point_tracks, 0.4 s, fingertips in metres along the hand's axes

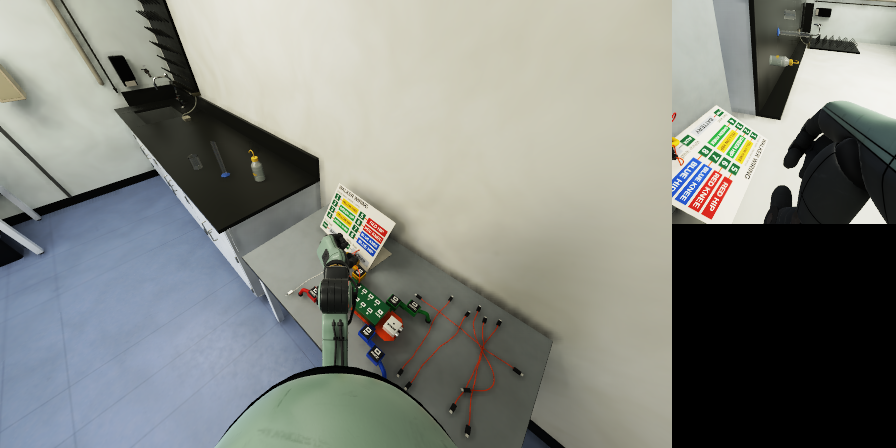R 35 86 738, 57 -7 82, -70 -56 44, 12, tips 22 34 129, 24 78 130, 8 53 89, -13 48 79. Base. Head 0 44. Camera 986, 0 -72 -70
0: (323.3, 256.3, 0.640)
1: (349.3, 252.2, 0.730)
2: (342.2, 246.2, 0.745)
3 thumb: (0.022, 0.034, 0.129)
4 index: (0.024, 0.078, 0.130)
5 middle: (0.008, 0.053, 0.089)
6 ring: (-0.013, 0.048, 0.079)
base: (0.000, 0.000, 0.000)
head: (0.000, 0.767)

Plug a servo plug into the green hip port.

0: (323.1, 257.0, 0.635)
1: (349.4, 252.8, 0.725)
2: (342.2, 246.6, 0.740)
3 thumb: (0.022, 0.033, 0.129)
4 index: (0.024, 0.079, 0.130)
base: (0.000, 0.000, 0.001)
